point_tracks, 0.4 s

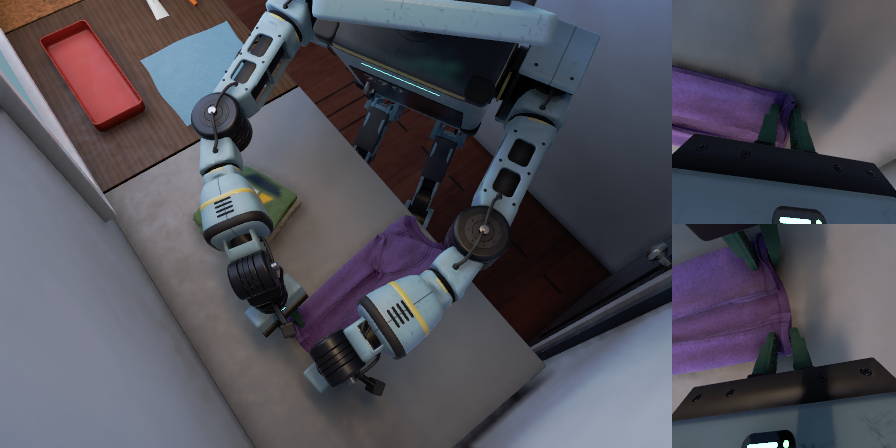R -86 210 1037, 27 58 77, -71 66 -25, 19. L -9 276 1009, -5 30 95, -71 66 -25, 17. Base. Camera 1827, 2 -43 -90
0: (271.2, 298.1, 0.945)
1: (299.8, 318.9, 1.042)
2: (286.0, 332.4, 1.032)
10: (333.5, 359.4, 0.895)
11: (323.9, 368.6, 1.005)
12: (337.0, 355.2, 1.014)
base: (0.000, 0.000, 0.000)

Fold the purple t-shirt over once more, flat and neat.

0: (271.0, 299.2, 0.947)
1: (298.6, 320.6, 1.043)
2: (286.7, 332.2, 1.035)
10: (333.4, 359.6, 0.897)
11: (324.7, 367.9, 1.008)
12: (336.0, 356.4, 1.016)
